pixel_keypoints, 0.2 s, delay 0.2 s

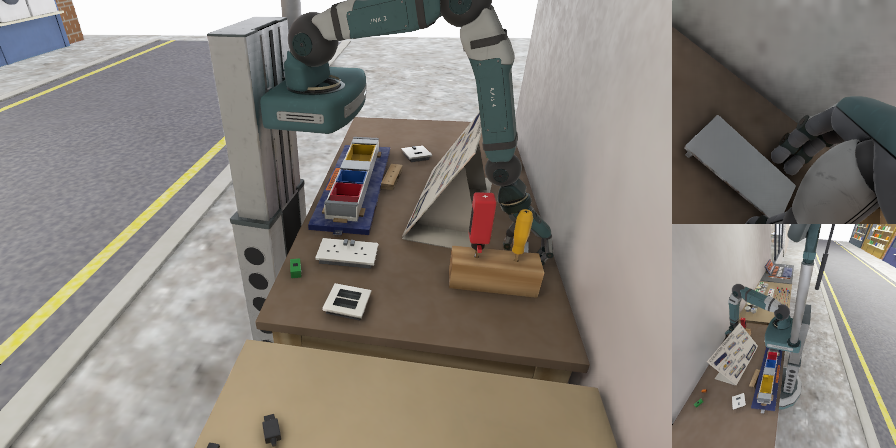R 450 76 1092, -13 82 55, 93 30 -22, 50, tips 15 14 124, 24 79 125, 7 79 126. Base. Camera 688, -3 -84 -54

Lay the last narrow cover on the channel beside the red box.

R702485501671539500695551502t500506500i500495500m500494499 B500500500
